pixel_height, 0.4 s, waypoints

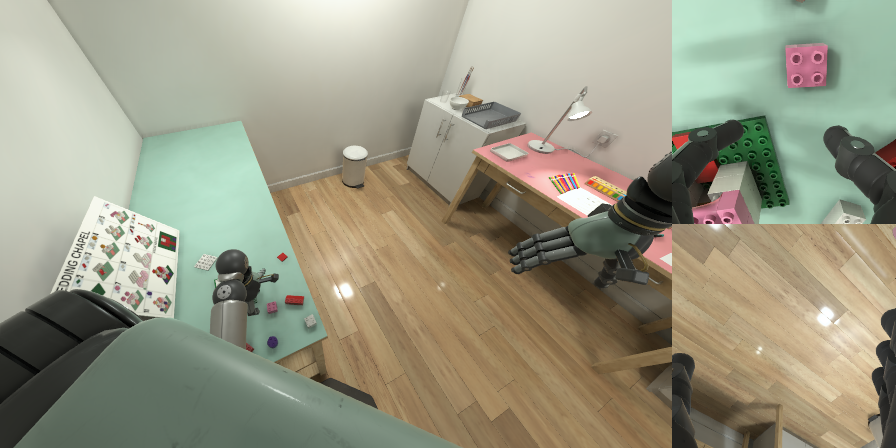R 451 397 227, 1 100 0, -94 1 34, 126, tips 0 -75 145, 23 74 147, 0 74 147, -23 74 147. L -264 739 304, 0 100 1, 18 1 -98, 57, tips 0 38 145, 23 -102 130, 0 -37 147, -23 -100 131. Base. Head 20 49. Camera 800, 0 75 66, 100 -1 0

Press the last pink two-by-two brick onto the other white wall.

R560269398500500501500i500500500m500500500r500500500 L258298063500500501501t500500500i500500500m500500500r500497497 B499500503 E500500
